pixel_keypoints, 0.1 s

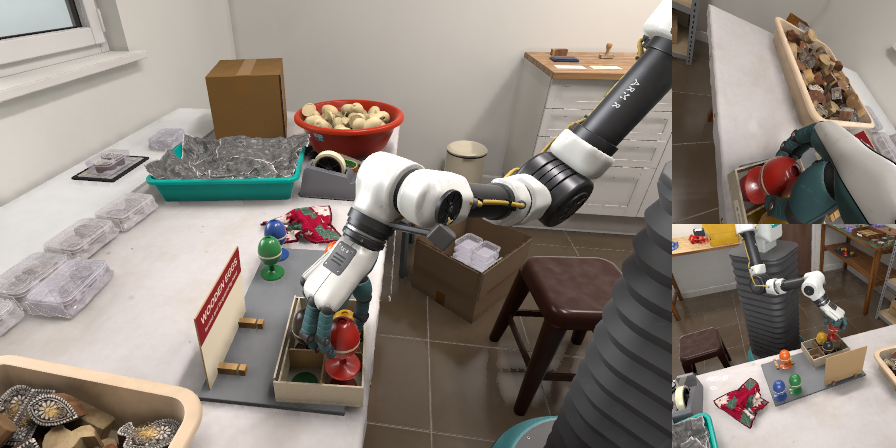R 8 156 565, 4 85 52, -76 36 -54, 40, tips 15 18 124, 24 73 125, 7 73 125, -11 42 56, -22 42 51. Base. Camera 546, -2 -85 -52

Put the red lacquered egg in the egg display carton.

R501567507516657498492681513t501513498i499493499m500495499r500500500l500500500 B500500500
